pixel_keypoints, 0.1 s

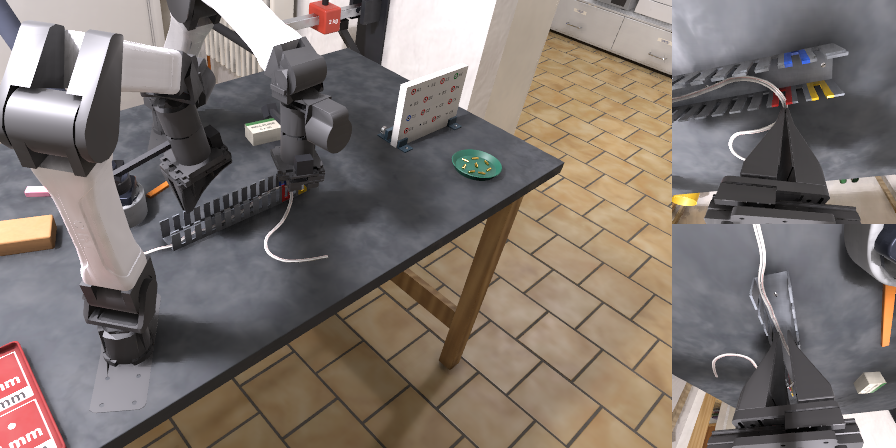R -254 -31 909, 8 64 76, -67 -54 52, 9. L -86 -72 1008, -6 78 63, 95 -15 29, 1. Camera 1450, 8 -76 -65

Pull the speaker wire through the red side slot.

R323379477352466479343453480 L454361504458444502450446504
